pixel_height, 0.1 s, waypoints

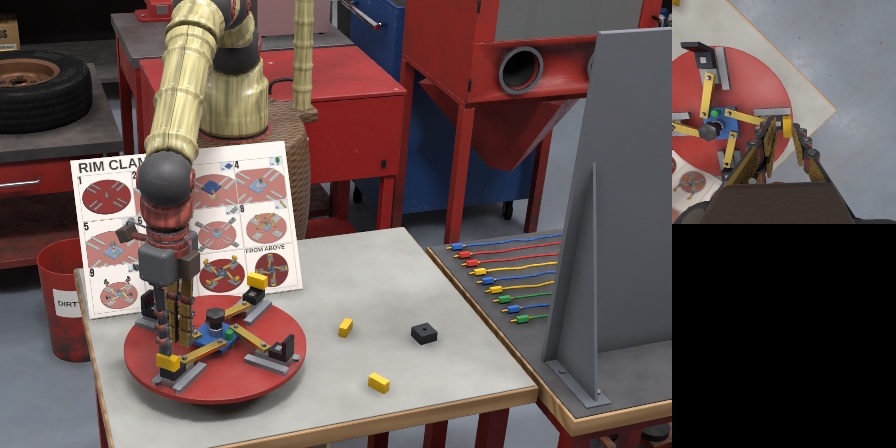R -220 892 1273, 0 100 -1, -44 -1 -90, 24. Base. Camera 1041, 2 47 88, 100 -4 0

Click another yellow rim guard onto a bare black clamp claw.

R213322168501499500507 B500500500
